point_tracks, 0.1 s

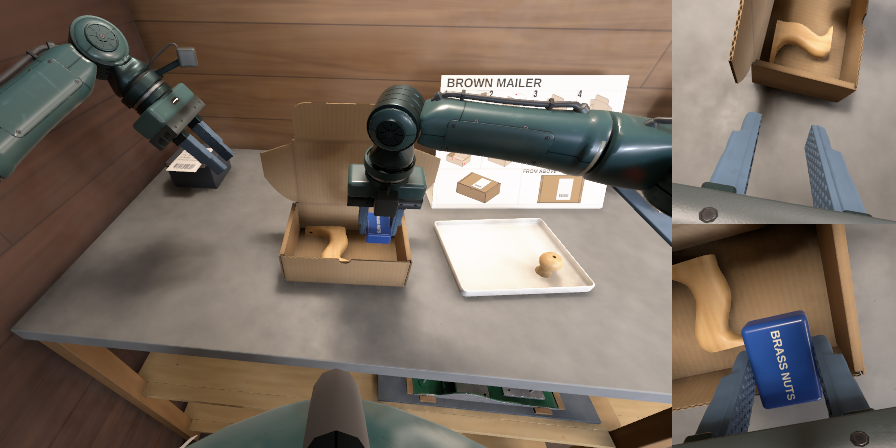R 74 5 519, 0 63 77, 100 5 -4, 41. L -199 -112 513, 60 60 53, -4 69 -73, 34. Base. Head 0 43. Camera 475, 0 -73 -68
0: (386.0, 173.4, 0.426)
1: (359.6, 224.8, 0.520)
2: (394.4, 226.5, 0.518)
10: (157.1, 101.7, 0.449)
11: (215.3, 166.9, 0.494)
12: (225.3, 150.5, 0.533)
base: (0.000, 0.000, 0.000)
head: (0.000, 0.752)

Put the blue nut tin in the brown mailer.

0: (384.5, 180.6, 0.445)
1: (362.0, 229.1, 0.539)
2: (390.2, 230.5, 0.537)
10: (157.1, 101.7, 0.449)
11: (215.3, 166.9, 0.493)
12: (225.4, 150.5, 0.533)
